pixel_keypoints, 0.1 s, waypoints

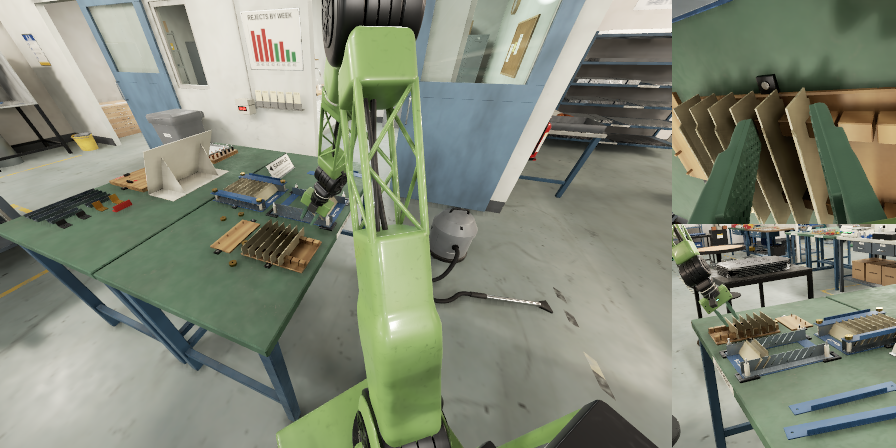R -118 -13 918, -43 61 67, 83 56 2, 36. Base. Camera 628, 0 -80 -60

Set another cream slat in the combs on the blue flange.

R481474460462495461473507465 B500500500
